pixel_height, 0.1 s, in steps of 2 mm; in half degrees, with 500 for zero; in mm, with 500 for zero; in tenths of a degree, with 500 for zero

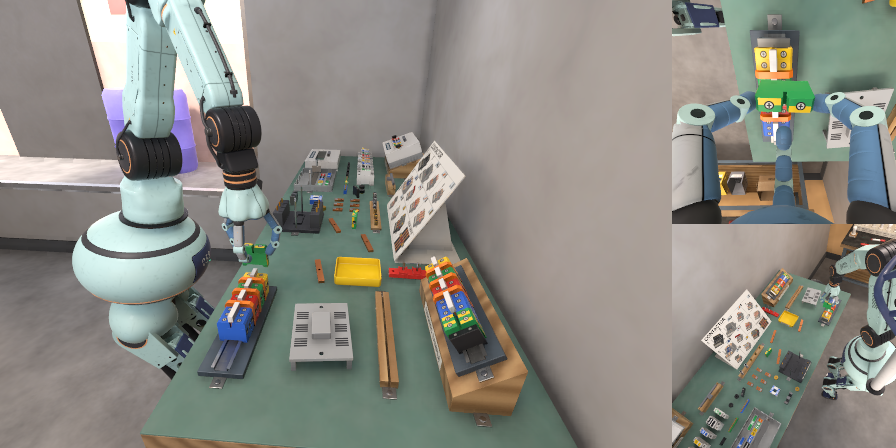R -172 353 586, 1 100 2, 83 0 -56, 47, tips 0 -37 147, 30 21 147, -17 10 142. Base. Camera 1328, 1 44 90, 100 -1 0

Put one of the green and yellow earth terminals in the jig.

R238267487500497500497t500506498i498491498m491505503 B500500500
